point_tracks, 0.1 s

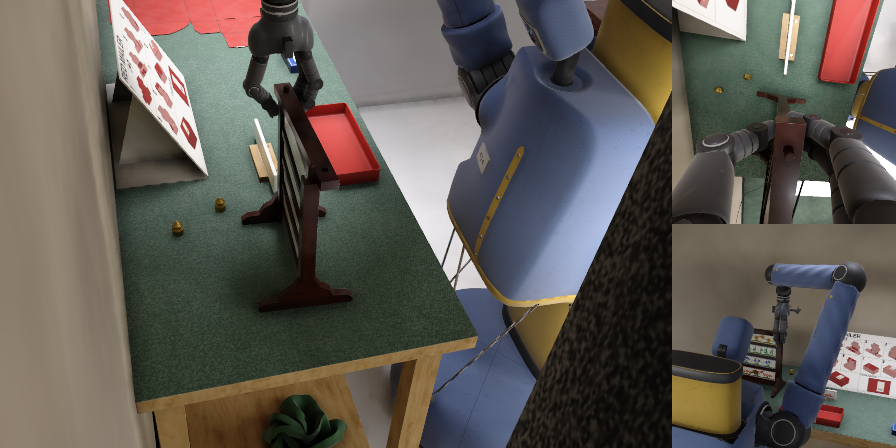R -95 -215 1325, -2 73 68, 94 -21 25, 13, tips 0 -19 176, 15 11 177, -15 23 179. Base. Camera 1010, 6 -74 -67
0: (280.2, 43.8, 1.243)
1: (273.5, 105.1, 1.321)
2: (291.2, 101.9, 1.329)
3: (0.000, -0.019, 0.176)
4: (0.015, 0.011, 0.177)
5: (-0.015, 0.023, 0.179)
base: (0.000, 0.000, 0.000)

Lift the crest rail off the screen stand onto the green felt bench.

0: (279.8, 43.9, 1.243)
1: (271.9, 105.5, 1.320)
2: (292.2, 101.8, 1.330)
3: (0.000, -0.022, 0.176)
4: (0.015, 0.015, 0.177)
5: (-0.015, 0.026, 0.179)
